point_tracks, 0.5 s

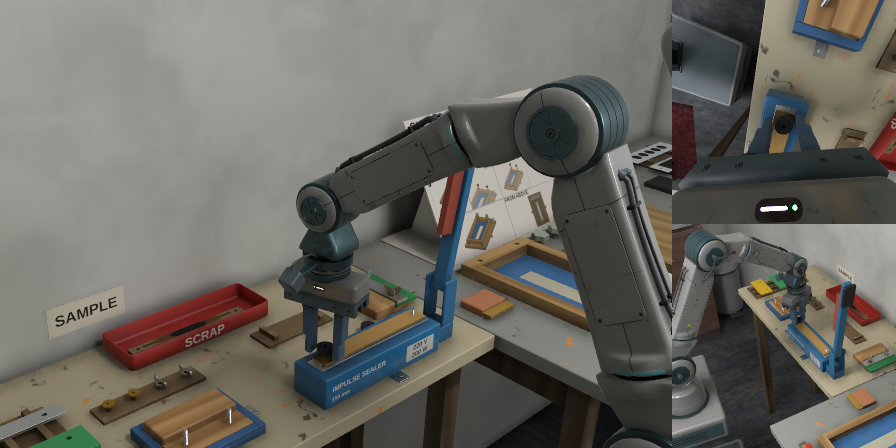R -16 175 1214, -4 91 41, -89 -22 41, 33. Camera 727, 3 -92 -40
0: (326.4, 271.0, 1.165)
1: (340.3, 350.6, 1.203)
2: (307.5, 340.4, 1.225)

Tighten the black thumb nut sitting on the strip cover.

0: (326.6, 270.7, 1.165)
1: (339.3, 340.1, 1.228)
2: (308.6, 350.7, 1.200)
